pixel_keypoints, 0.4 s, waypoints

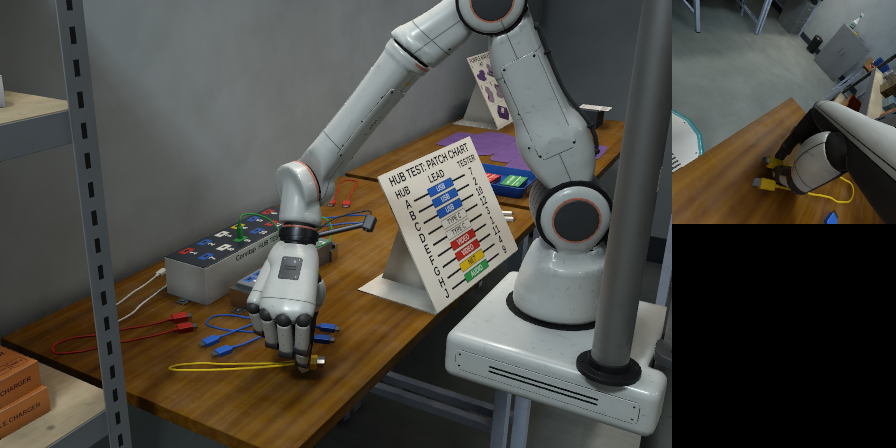R -54 225 1224, 2 90 44, -21 44 -87, 1, tips 18 46 177, 24 75 178, 9 61 91, -14 59 81, -31 58 73. Base. Camera 1560, 1 -93 -36

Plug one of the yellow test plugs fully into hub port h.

R464609500468696498465706502t503517495i502486494m500501498r500502498l501500500 B500500500
